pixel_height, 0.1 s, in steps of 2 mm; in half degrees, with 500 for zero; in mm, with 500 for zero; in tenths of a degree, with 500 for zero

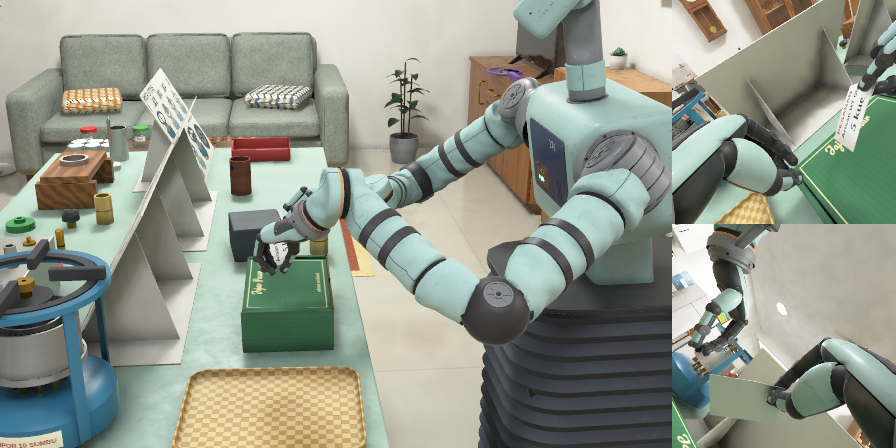R -91 503 1323, -75 53 -41, -40 -84 -36, 0, tips 13 34 104, 14 43 105, 5 38 53. L -97 531 1208, -6 95 32, 99 10 -12, 4, tips 13 -31 105, 18 -48 105, 3 -48 105. Base. Camera 1468, 0 35 94, 100 0 0

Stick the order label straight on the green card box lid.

R284237470506499503500t504511496i501493497m500500500 L277266466500500500499t500500500i499500500m500501500 B500500500
